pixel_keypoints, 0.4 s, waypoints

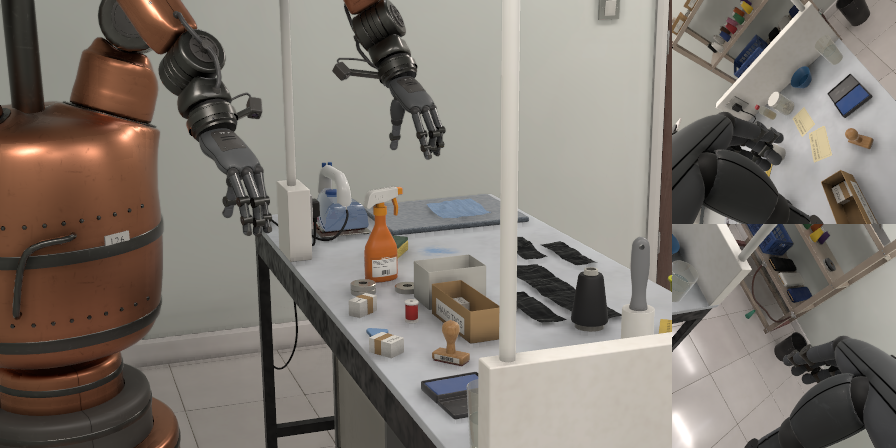R -115 -8 1425, 3 97 26, 53 20 -82, 81, tips 13 -10 103, 18 89 104, 3 90 105, -11 90 102. L 121 -121 1804, 3 97 26, -53 -20 82, 78, tips 13 10 103, 16 -89 104, 3 -71 103, -11 -76 103. Camera 656, -3 -97 -26

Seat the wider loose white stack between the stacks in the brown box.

R404351500 L573275500560382496589392504i497500500m501534463r502543456
